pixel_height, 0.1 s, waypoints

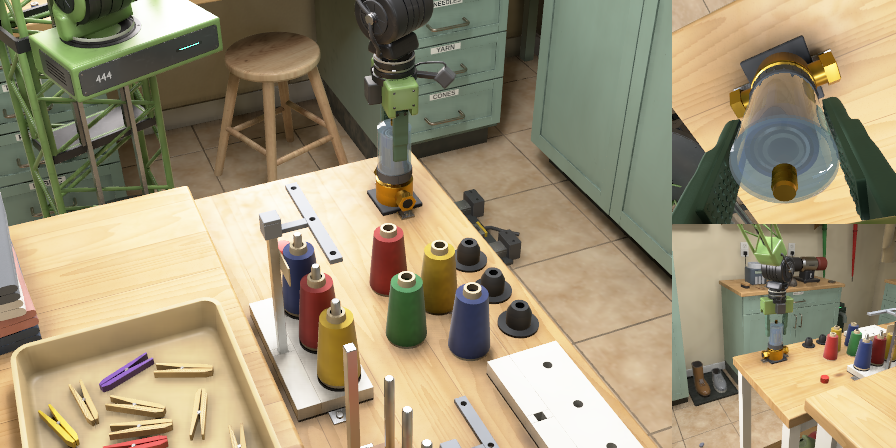R 64 826 1316, 0 100 0, 21 0 -98, 54. Base. Camera 930, -2 60 80, 100 4 0

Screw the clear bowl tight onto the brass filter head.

R393146104500577500490 B500500500
